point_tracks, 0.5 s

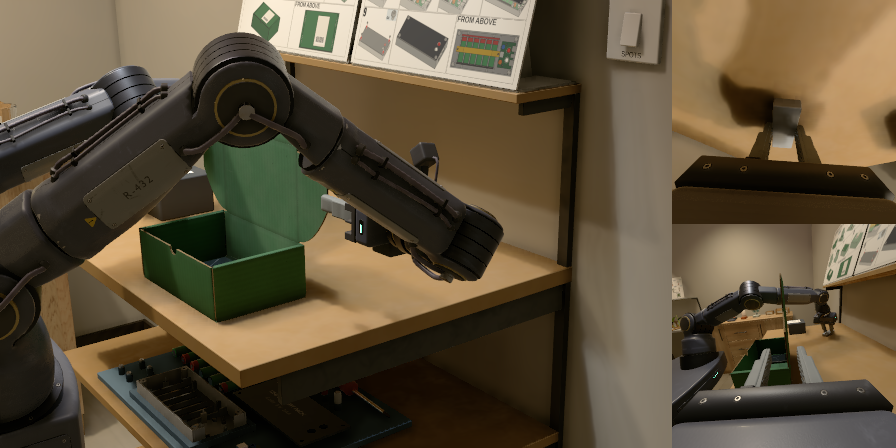R 10 -29 1234, -61 -22 76, 80 -17 58, 36. L -92 -52 1800, 9 74 67, -99 -3 17, 31. Base. Camera 1287, -3 -95 -30
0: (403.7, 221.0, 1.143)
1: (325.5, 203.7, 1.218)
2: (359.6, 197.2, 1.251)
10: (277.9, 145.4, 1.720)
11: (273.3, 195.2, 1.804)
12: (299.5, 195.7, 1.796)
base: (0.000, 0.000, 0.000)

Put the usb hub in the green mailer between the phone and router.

0: (403.8, 220.9, 1.143)
1: (325.4, 203.8, 1.218)
2: (359.8, 197.2, 1.251)
10: (265.0, 124.4, 1.684)
11: (269.9, 176.4, 1.766)
12: (280.5, 176.6, 1.762)
